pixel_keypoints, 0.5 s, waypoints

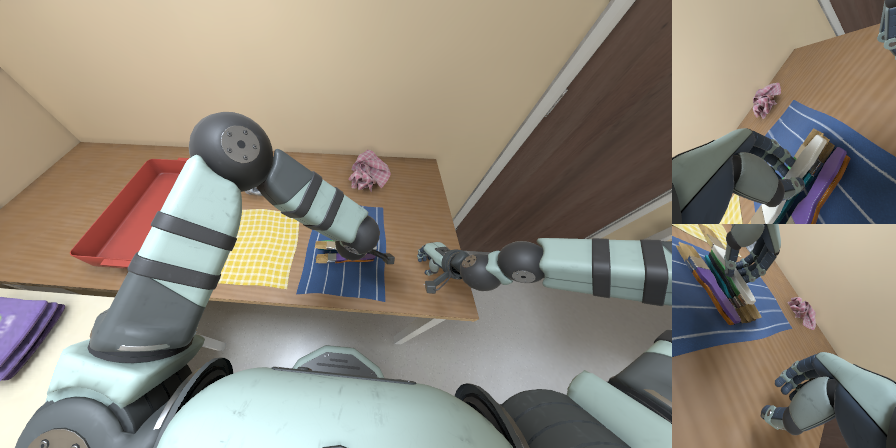R 249 116 629, 0 57 82, -17 -81 56, 26, tips 13 20 105, 17 59 106, 3 59 105, -11 59 102. L 61 61 651, 0 57 82, -15 81 -56, 11, tips 13 -25 105, 19 -50 105, 4 -48 105, -10 -47 102. Base. Head 5 55. Camera 641, 0 -57 -82

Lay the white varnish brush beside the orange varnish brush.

R604528499590573496583547503t500500500i500501499m500500500r500499500 L523502534519541534520532524t500484496i499507498m500507497r501502499 B500500500
